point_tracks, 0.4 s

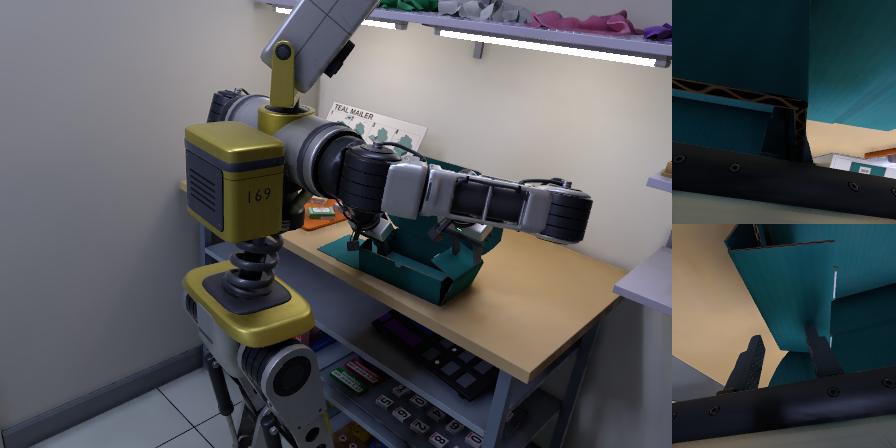R 301 69 1276, 20 69 69, -74 -35 57, 45. L 124 63 1459, 36 58 73, -71 -33 62, 2. Base. Camera 660, 8 -91 -40
0: (463.4, 216.5, 1.193)
1: (478.0, 258.2, 1.258)
2: (453.4, 247.5, 1.295)
10: (367.6, 220.3, 1.371)
11: (378.9, 245.4, 1.466)
12: (385.3, 248.4, 1.452)
base: (0.000, 0.000, 0.000)

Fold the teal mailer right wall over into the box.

0: (449.8, 225.3, 1.217)
1: (472.0, 265.6, 1.276)
2: (440.7, 252.9, 1.326)
10: (367.4, 221.2, 1.371)
11: (379.5, 246.1, 1.464)
12: (385.3, 248.8, 1.452)
